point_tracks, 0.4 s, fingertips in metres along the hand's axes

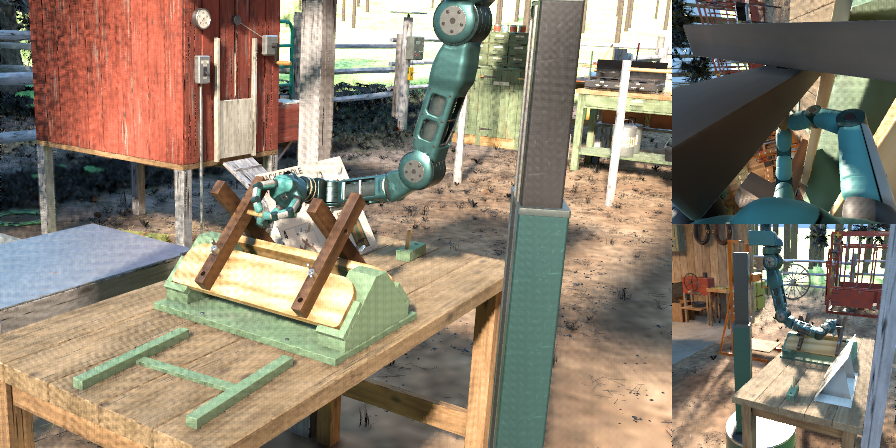R -175 -16 1814, -54 50 -67, 53 83 18, 8, tips 0 -14 136, 12 7 136, -8 5 136. Base. Camera 641, 4 -97 -25
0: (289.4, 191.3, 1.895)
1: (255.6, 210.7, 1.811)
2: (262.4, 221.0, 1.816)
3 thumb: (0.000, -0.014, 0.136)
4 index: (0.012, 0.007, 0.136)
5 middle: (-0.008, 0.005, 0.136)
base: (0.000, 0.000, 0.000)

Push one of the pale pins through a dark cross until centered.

0: (289.5, 191.2, 1.894)
1: (255.0, 209.7, 1.810)
2: (263.1, 221.9, 1.817)
3 thumb: (0.000, -0.018, 0.136)
4 index: (0.014, 0.008, 0.136)
5 middle: (-0.011, 0.007, 0.135)
base: (0.000, 0.000, -0.001)
